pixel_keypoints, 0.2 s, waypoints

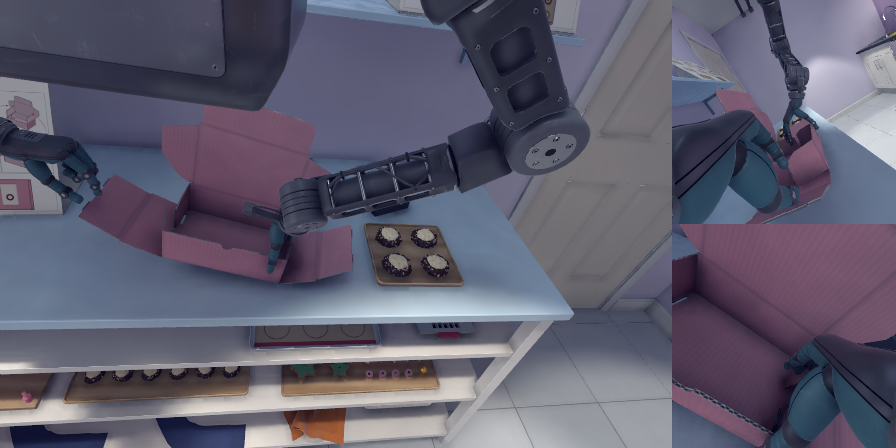R -130 55 787, -33 77 55, 1 -58 81, 96, tips 16 -8 123, 21 104 125, 2 107 124, -10 103 122. L -464 -57 684, 34 73 59, -94 32 14, 13, tips 15 -27 124, 15 -67 125, 7 -43 75, -10 -40 66. Base. Camera 624, 13 -76 -64

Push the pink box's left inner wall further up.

R454473503434566501442515502t500500500i500502500m490503499r508495501 L198368502242458503259447502t500500500i500500500m500500500r500500499 B500500500
